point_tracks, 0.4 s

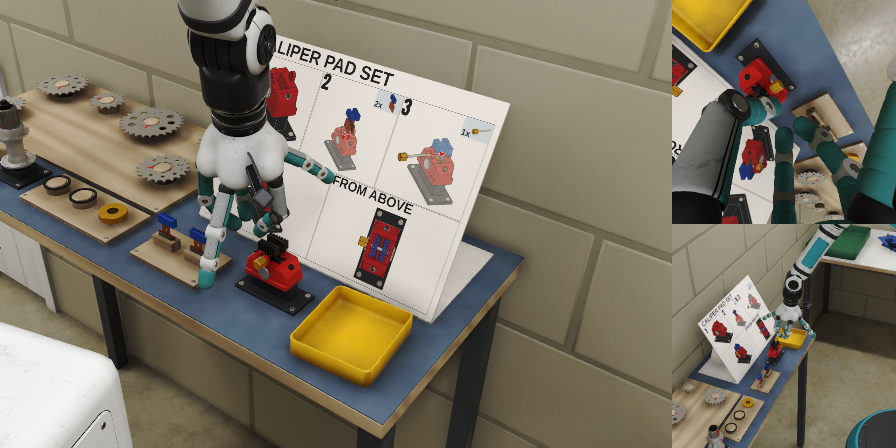R -107 -4 911, -1 72 69, -81 -42 42, 17, tips 0 -17 147, 112 -36 129, 10 13 146, -10 13 146, -112 -37 129. Base. Camera 662, 3 -82 -57
0: (240.8, 141.8, 0.828)
1: (259.5, 225.9, 0.903)
2: (236.7, 213.4, 0.919)
3: (0.000, -0.017, 0.147)
4: (0.112, -0.036, 0.129)
5: (0.010, 0.013, 0.146)
6: (-0.010, 0.013, 0.146)
7: (-0.112, -0.037, 0.129)
base: (0.000, 0.000, 0.000)

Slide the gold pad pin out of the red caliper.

0: (248.3, 182.9, 0.869)
1: (265.6, 260.1, 0.944)
2: (243.6, 247.5, 0.959)
3: (0.000, -0.017, 0.146)
4: (0.113, -0.036, 0.129)
5: (0.010, 0.014, 0.147)
6: (-0.010, 0.014, 0.147)
7: (-0.113, -0.036, 0.129)
